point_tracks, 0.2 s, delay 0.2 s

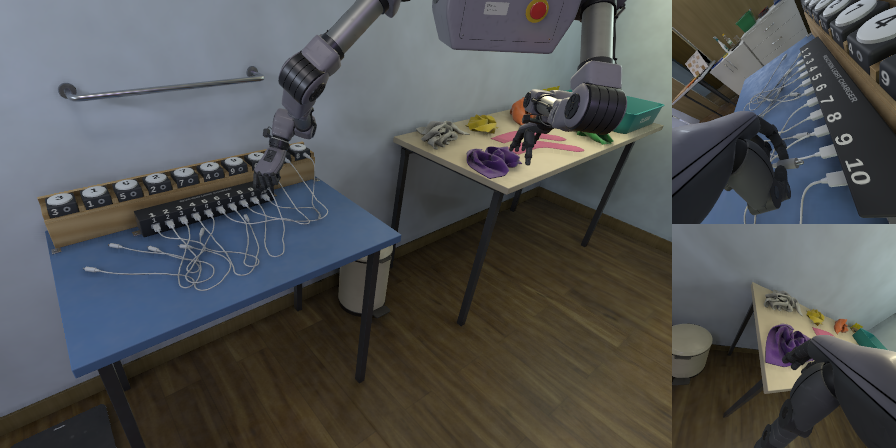R 617 -231 1324, -4 84 54, 1 -54 84, 96, tips 15 -12 123, 26 105 124, 5 106 125, -16 106 122, -40 102 103. L -219 -112 1294, 5 81 58, 55 -51 66, 0, tips 12 -39 107, 22 -56 109, 5 -44 64, -12 -42 56, -27 -39 52. Base. Camera 695, 4 -84 -54
0: (531.2, 118.2, 1.260)
1: (527.0, 160.7, 1.275)
2: (513.8, 147.2, 1.373)
3: (0.015, -0.012, 0.123)
4: (0.026, 0.105, 0.124)
5: (0.005, 0.106, 0.125)
6: (-0.016, 0.106, 0.122)
7: (-0.040, 0.102, 0.103)
10: (262.2, 154.9, 1.224)
11: (269.8, 187.1, 1.301)
12: (265.7, 189.9, 1.287)
13: (0.012, -0.039, 0.107)
14: (0.022, -0.056, 0.109)
15: (0.005, -0.044, 0.064)
16: (-0.012, -0.042, 0.056)
17: (-0.027, -0.039, 0.052)
base: (0.000, 0.000, 0.000)

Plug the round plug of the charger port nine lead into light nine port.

0: (531.2, 118.2, 1.260)
1: (527.1, 160.7, 1.275)
2: (513.8, 147.2, 1.373)
10: (242.3, 143.3, 1.259)
11: (249.9, 175.4, 1.336)
12: (246.4, 178.1, 1.321)
13: (0.018, -0.056, 0.098)
14: (0.021, -0.039, 0.097)
15: (0.005, -0.044, 0.063)
17: (-0.027, -0.040, 0.051)
